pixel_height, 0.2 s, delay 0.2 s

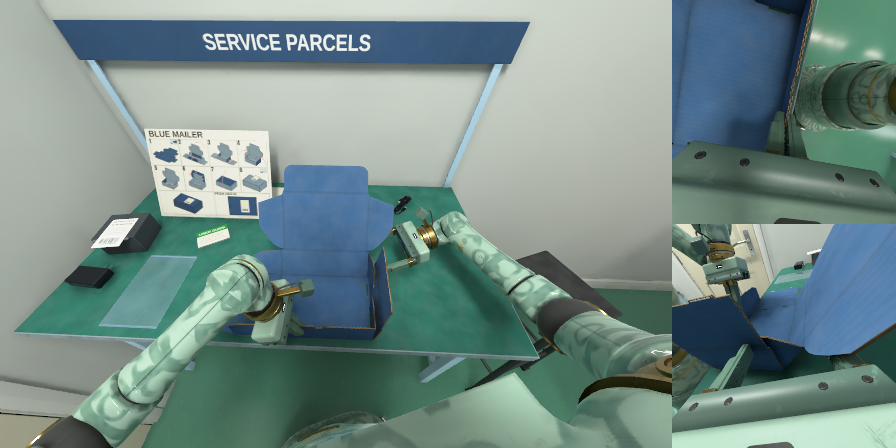R 112 496 362, -94 28 -20, -20 1 98, 92. L -85 523 178, 35 94 -2, -4 0 -100, 3. Base. Head -15 46. Camera 586, 0 72 69, 100 0 0

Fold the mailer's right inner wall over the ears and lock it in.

R378258110498507511487 L298327060498500499498
